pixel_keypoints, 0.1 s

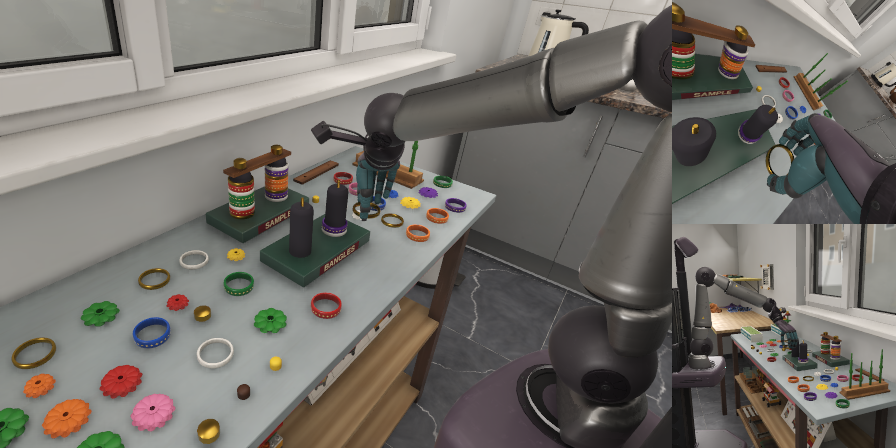R 55 -38 835, -7 84 53, 5 -53 85, 49, tips 15 12 124, 21 75 125, 4 77 125, -12 72 122, -27 73 110. Base. Camera 536, 8 -85 -53

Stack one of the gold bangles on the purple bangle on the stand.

R524336494519437502516418487t500504500i500499500m500498500r500500500l500500500
